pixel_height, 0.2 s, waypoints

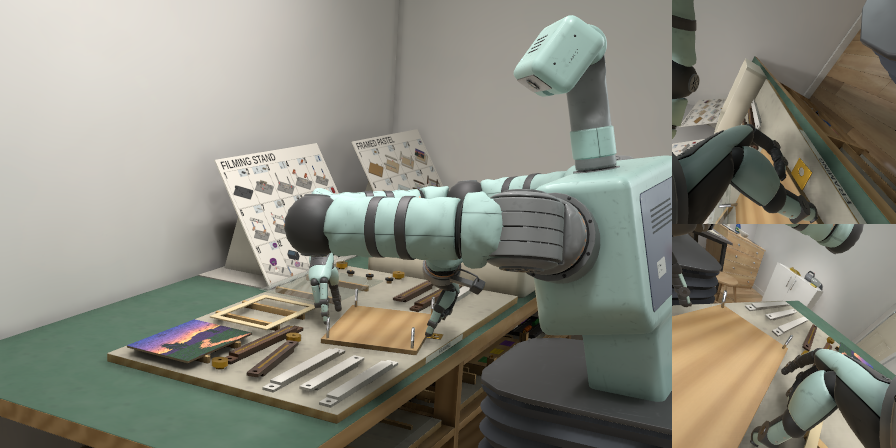R 10 521 1697, 23 97 -7, -33 1 -95, 44, tips 12 -2 104, 18 81 106, 5 29 79. L 201 521 1644, -24 97 7, -38 -3 -92, 43, tips 12 3 105, 16 -26 74, 4 -81 105. Base. Camera 560, 1 20 98, 100 -4 0

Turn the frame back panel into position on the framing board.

R331316030500501500499t500501500i500500500m500500501 L435329029500500500499t500500500i500500500m500500500 B500500500
